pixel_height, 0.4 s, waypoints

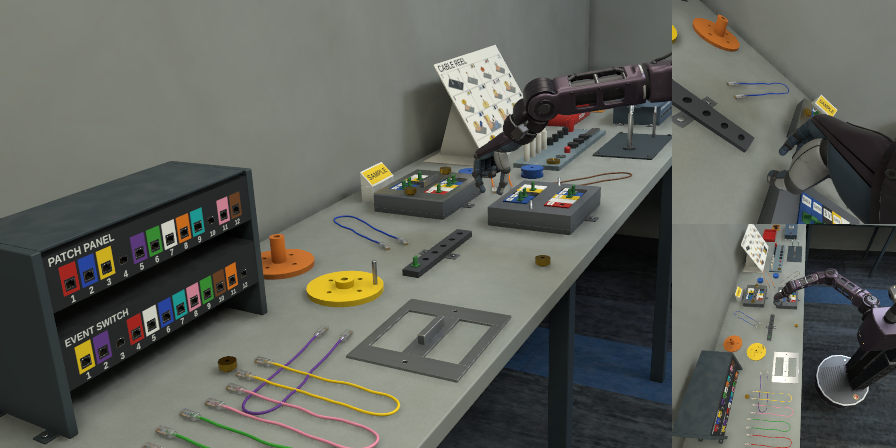R 271 435 1454, -1 100 -1, -79 0 61, 13, tips 12 21 104, 13 58 105, 6 36 61, -9 35 54, -19 33 49. Base. Camera 529, -2 32 95, 100 8 0

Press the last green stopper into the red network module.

R443209092500492499499t500500500i500500500m499501501r500499502l501499501 B500500500
